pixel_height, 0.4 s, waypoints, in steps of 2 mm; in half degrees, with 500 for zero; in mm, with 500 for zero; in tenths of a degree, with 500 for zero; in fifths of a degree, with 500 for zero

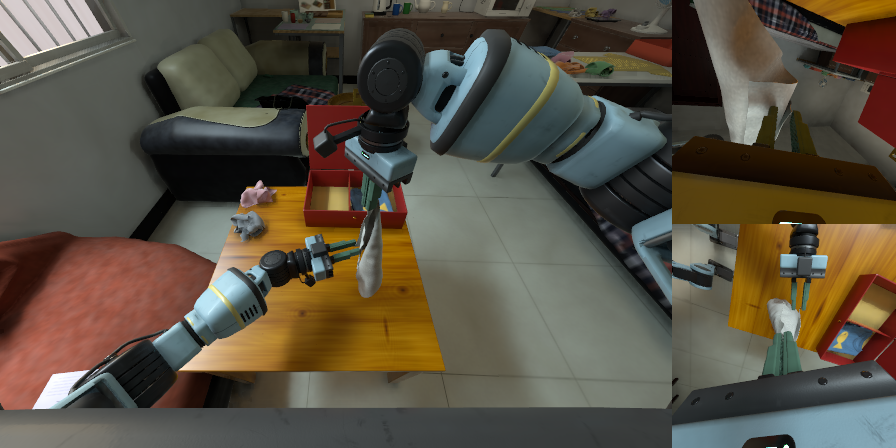R 63 293 301, -1 100 0, -53 0 85, 2. L 47 507 342, 95 0 30, -30 0 95, 19. Base. Head 0 50. Camera 1226, 0 77 64, 100 0 0

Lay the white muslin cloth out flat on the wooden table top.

R369201467500500500498 L352246360500500500500 B500500500
